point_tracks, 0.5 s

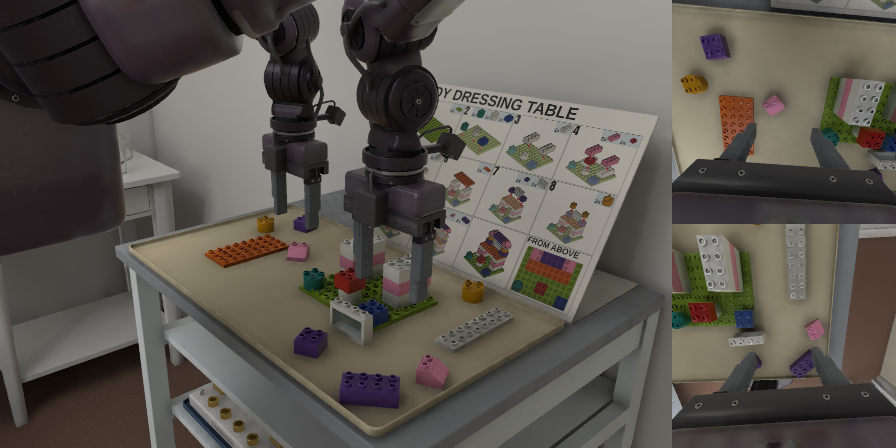R 62 63 715, 0 94 35, 67 26 -69, 74. L -63 -17 979, 0 93 36, 63 28 -73, 74. Base. Camera 422, 0 -94 -35
0: (393.0, 177.1, 0.673)
1: (360.5, 264.8, 0.748)
2: (420.6, 291.4, 0.683)
10: (292.9, 137.5, 0.936)
11: (312.7, 220.7, 0.945)
12: (278.0, 204.8, 1.013)
base: (0.000, 0.000, 0.000)

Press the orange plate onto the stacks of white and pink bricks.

0: (392.3, 176.8, 0.673)
1: (360.0, 264.6, 0.748)
2: (420.0, 291.1, 0.683)
10: (242.4, 150.3, 0.989)
11: (261.7, 228.9, 0.999)
12: (231.6, 213.4, 1.066)
